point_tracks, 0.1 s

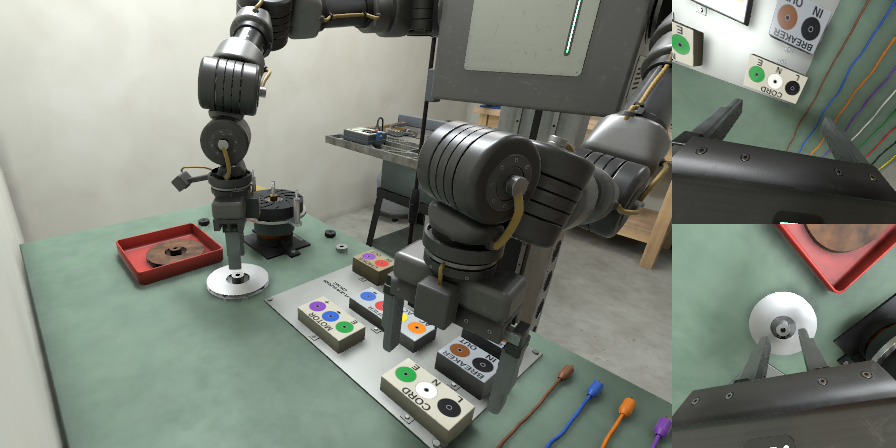R -177 56 703, -3 91 40, -10 -40 91, 40. L 108 146 409, -3 92 40, 74 29 -60, 110. Base. Camera 1253, 3 -92 -40
0: (230.4, 190.6, 0.655)
1: (233.5, 262.9, 0.676)
2: (237.7, 246.8, 0.730)
10: (457.4, 262.9, 0.361)
11: (501.8, 399.4, 0.370)
12: (387.5, 335.4, 0.449)
base: (0.000, 0.000, 0.000)

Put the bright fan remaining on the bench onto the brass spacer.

0: (230.8, 196.8, 0.659)
1: (233.4, 268.5, 0.679)
2: (237.6, 252.3, 0.734)
10: (457.4, 262.0, 0.362)
11: (501.7, 398.4, 0.371)
12: (387.5, 334.6, 0.449)
